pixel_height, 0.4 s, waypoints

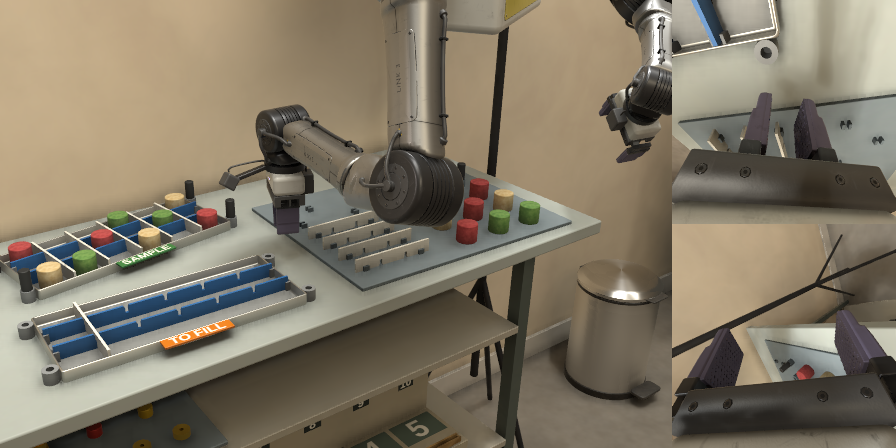R 560 485 1491, -7 69 72, 23 71 -67, 94. L -88 575 1262, 0 100 0, -22 0 97, 26. Base. Camera 644, 0 42 91, 100 0 0

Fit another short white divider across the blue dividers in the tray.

R618132159500500500500 L343203062500460499500 B500500500
